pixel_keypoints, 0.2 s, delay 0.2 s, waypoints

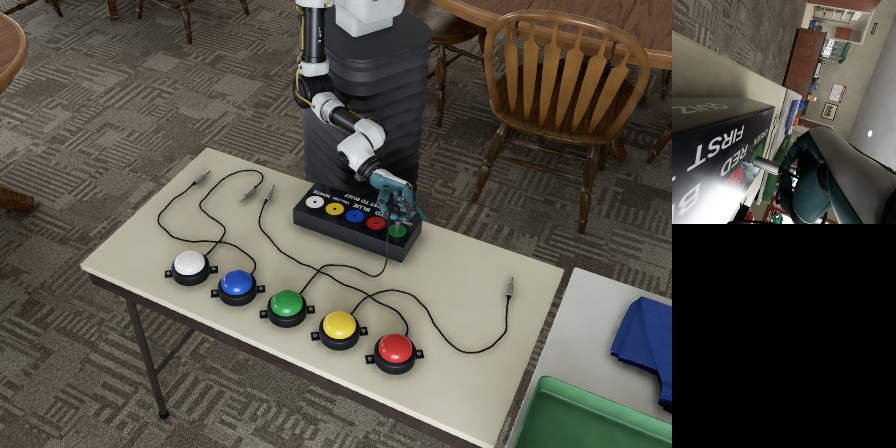R 158 -4 1785, 3 94 -34, 100 -3 2, 0, tips 15 38 105, 19 54 108, 7 45 64, -10 42 57, -22 41 52. Base. Camera 1315, 0 -73 -68

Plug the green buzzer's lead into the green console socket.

R558424500555491504568491504t502490502i498513500m499499510r500498508l500498507 B501500500
